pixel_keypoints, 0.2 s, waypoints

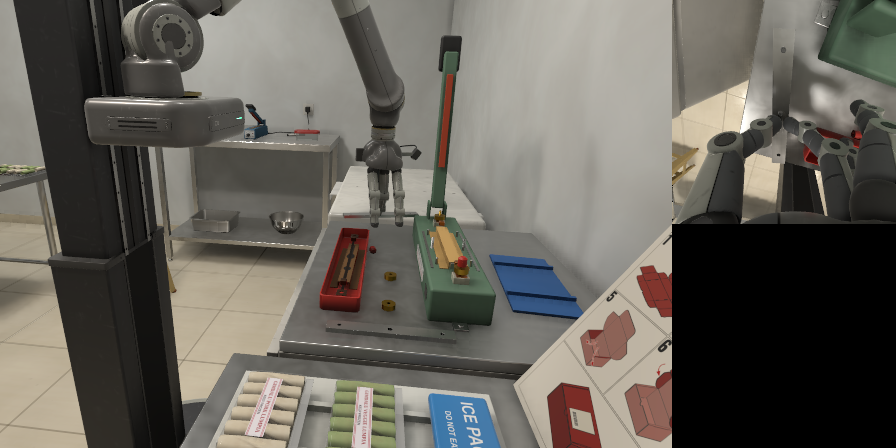R 109 -46 1083, -3 93 36, 15 36 -92, 1, tips 0 -15 176, 30 95 176, 0 9 178, -30 95 177. Base. Camera 366, 3 -95 -32

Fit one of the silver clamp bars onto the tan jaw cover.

R545381486541450483542451490t500536478i500500500m500451461r500500500 B500500500
